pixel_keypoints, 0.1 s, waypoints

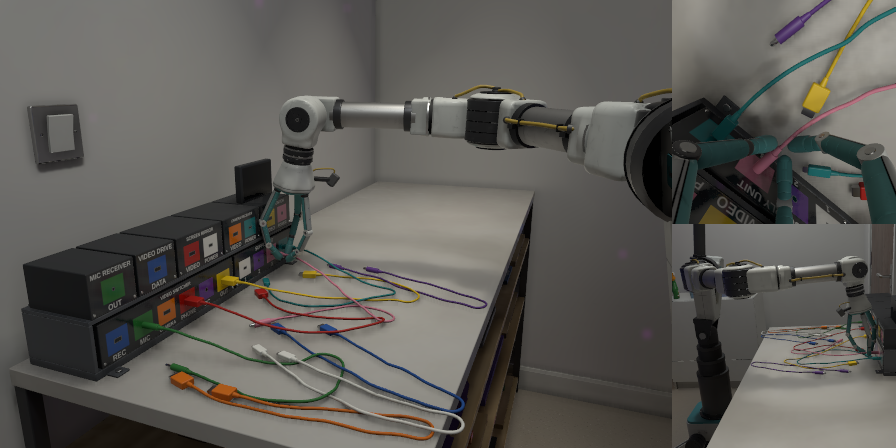R -107 65 1142, -15 93 34, -22 31 -93, 12, tips 0 -14 199, 9 6 199, -10 6 198. Base. Camera 393, -1 -97 -25

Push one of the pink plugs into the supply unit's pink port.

R459457494454534499447545489t500495501i508504501m493503501 B500500500
